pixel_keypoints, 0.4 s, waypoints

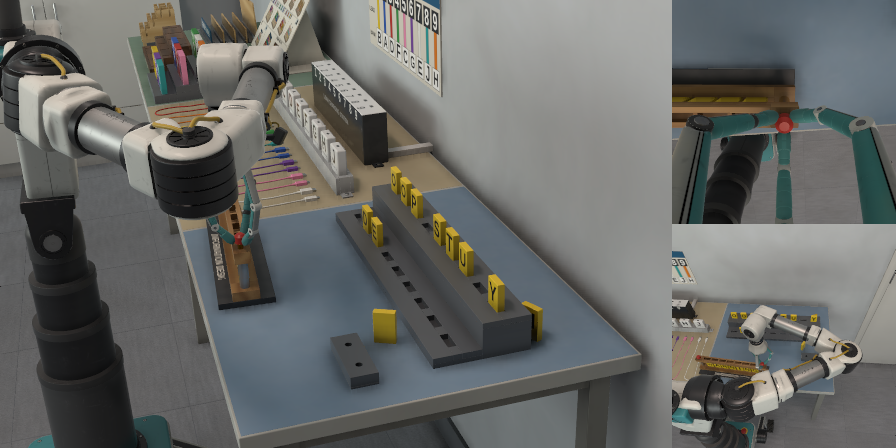R -162 20 1620, 5 91 42, -33 41 -85, 15, tips 0 -13 199, 12 7 200, -12 7 200. Base. Camera 813, -6 -91 -42

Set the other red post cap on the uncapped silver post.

R397426502407520498402528506t500506498i491496497m510493496 B500500500
